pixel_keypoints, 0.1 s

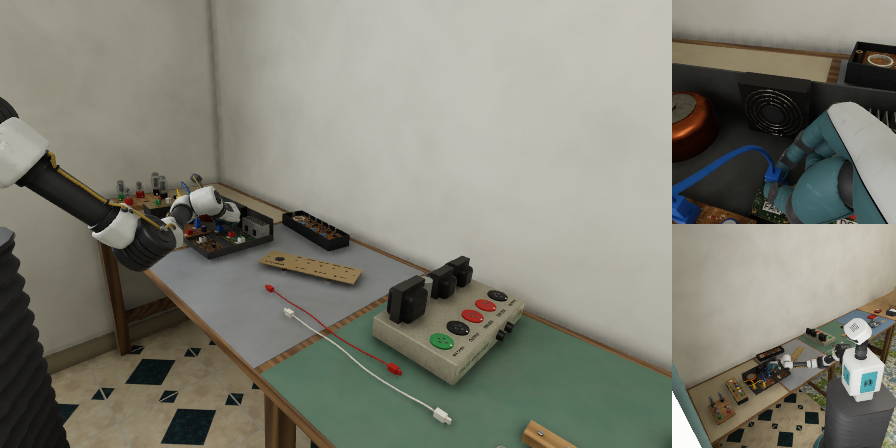R -403 -5 1296, -46 53 71, 71 -26 66, 0, tips 17 36 124, 16 56 125, 7 45 63, -10 43 56, -22 41 51. Base. Camera 522, 5 -93 -35

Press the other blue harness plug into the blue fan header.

R394472503380502499388499505t504537480i508463478m500500500r500500500l500500500 B500500500
